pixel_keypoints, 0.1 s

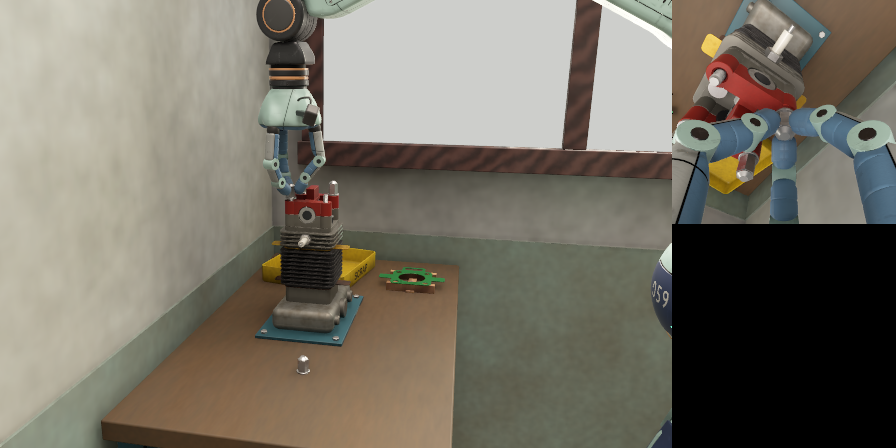R -70 -61 957, 0 97 25, -99 -2 10, 8, tips 0 -12 146, 11 6 146, -10 6 146. Base. Camera 411, 1 -97 -25

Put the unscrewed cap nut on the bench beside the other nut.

R453324500460439505449440494t500512493i485492491m516491490 B500500500
